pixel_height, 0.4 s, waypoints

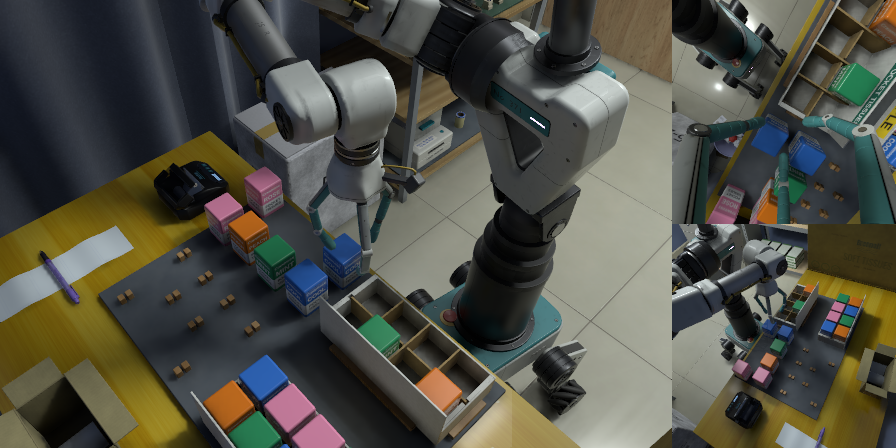R 26 703 564, 0 100 -1, -74 0 -67, 62, tips 0 -37 199, 33 19 199, -33 18 199. Base. Camera 822, 0 75 66, 100 1 0

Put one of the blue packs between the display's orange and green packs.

R347230119501499501500t500500500i500500500m500500500 B500500500
